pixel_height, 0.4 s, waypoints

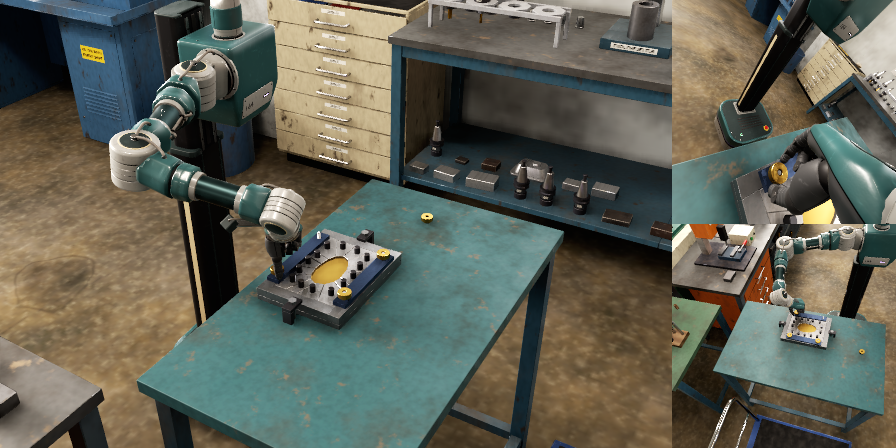R -146 936 1319, 0 100 0, -13 0 99, 19, tips 15 23 125, 15 71 126, 6 44 74, -10 40 66, -22 39 60. Base. Camera 993, -1 53 85, 100 3 0

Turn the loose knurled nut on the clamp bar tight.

R277266057500500500493t500506500i500495500m500500500r500500499l500500500 B500500500
